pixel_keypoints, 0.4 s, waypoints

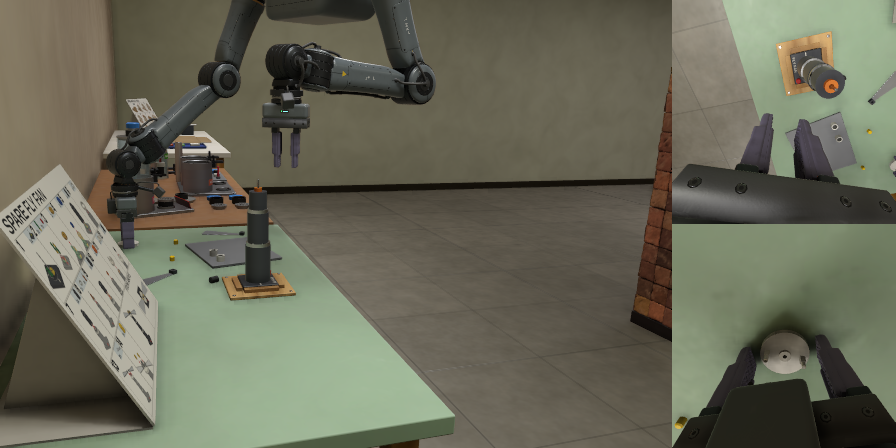R -560 44 1579, -3 97 23, -38 -22 90, 70. L -108 -135 1269, -3 97 23, -100 -4 7, 27. Base. Camera 438, 3 -97 -23

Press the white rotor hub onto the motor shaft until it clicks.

R290457499293526512291519489 L450321500439405500460406500 B501500500
